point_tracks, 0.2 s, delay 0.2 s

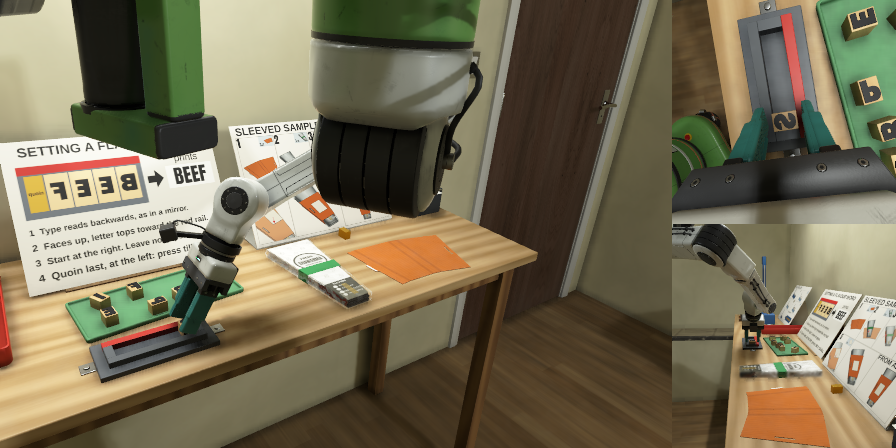R -257 160 850, -45 89 9, -56 -36 75, 42. Base. Camera 539, 6 -92 -39
0: (214.0, 254.8, 0.839)
1: (190.2, 326.6, 0.827)
2: (177.8, 308.4, 0.873)
base: (0.000, 0.000, 0.000)

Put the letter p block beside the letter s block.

0: (209.0, 236.6, 0.827)
1: (178.6, 306.0, 0.822)
2: (175.2, 287.3, 0.875)
